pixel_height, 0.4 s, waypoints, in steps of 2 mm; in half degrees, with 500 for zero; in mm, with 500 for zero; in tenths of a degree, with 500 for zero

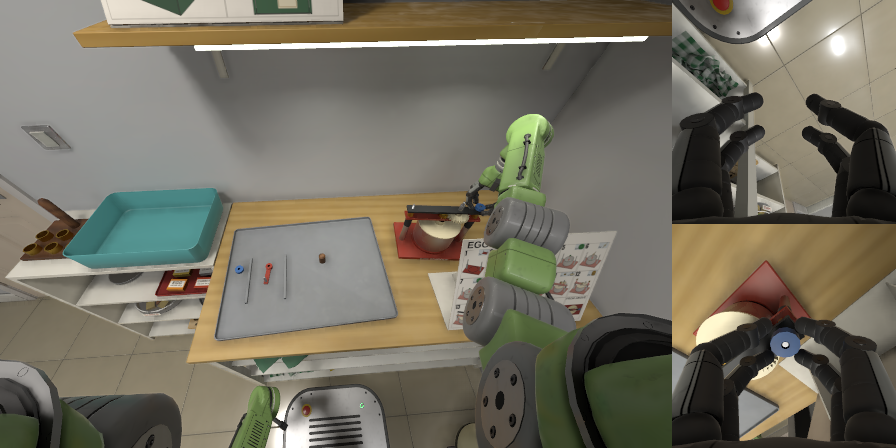R 472 553 532, 0 100 0, 76 0 -65, 21, tips 19 -18 146, 18 19 146, -18 18 147, -18 -18 146. L -262 1073 3, -23 97 -11, -45 -21 -87, 40, tips 18 28 147, 18 -28 147, -18 -28 147, -18 28 147. Base. Camera 1619, 0 77 64, 100 0 0

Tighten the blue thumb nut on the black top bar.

R479205534500391500501t500500500i500500500m500499500r500500500 L261416273500500500499i500500500m500500500r500501500 B500500500
